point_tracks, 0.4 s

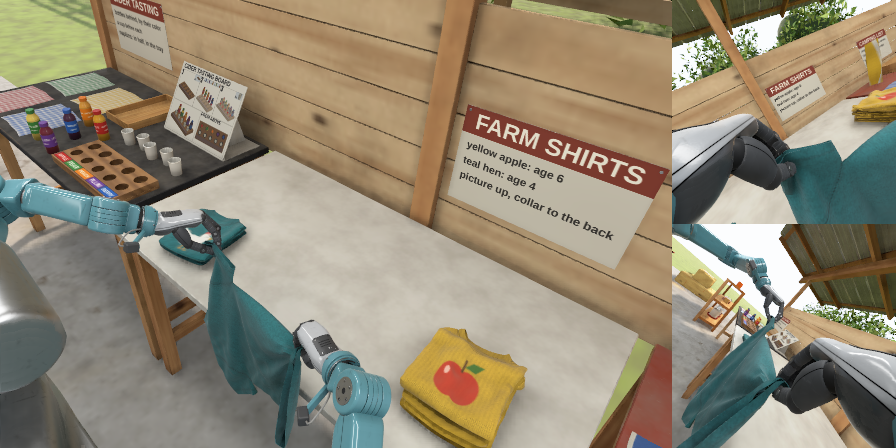R -65 244 882, -29 40 87, -33 -90 30, 0, tips 15 43 122, 21 56 125, 5 55 124. L -277 55 1024, 48 70 54, -74 65 -18, 0, tips 16 -43 122, 21 -56 125, 4 -53 123. Base. Camera 906, 4 -80 -60
0: (317.3, 338.1, 0.778)
1: (303.2, 354.3, 0.879)
2: (300.1, 344.2, 0.885)
3: (0.015, 0.043, 0.122)
4: (0.021, 0.056, 0.125)
5: (0.005, 0.055, 0.124)
10: (176.0, 209.7, 0.960)
11: (207.9, 250.6, 1.022)
12: (215.0, 244.8, 1.026)
13: (0.016, -0.043, 0.122)
14: (0.021, -0.056, 0.125)
15: (0.004, -0.053, 0.123)
base: (0.000, 0.000, 0.000)

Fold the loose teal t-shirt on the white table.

0: (313.6, 347.9, 0.818)
1: (303.8, 365.6, 0.918)
2: (301.0, 355.8, 0.925)
3: (0.017, 0.057, 0.116)
4: (0.020, 0.045, 0.120)
5: (0.004, 0.052, 0.123)
10: (185.9, 223.5, 1.000)
11: (213.5, 263.0, 1.064)
12: (220.5, 257.5, 1.069)
13: (0.017, -0.056, 0.116)
14: (0.020, -0.045, 0.120)
15: (0.004, -0.051, 0.122)
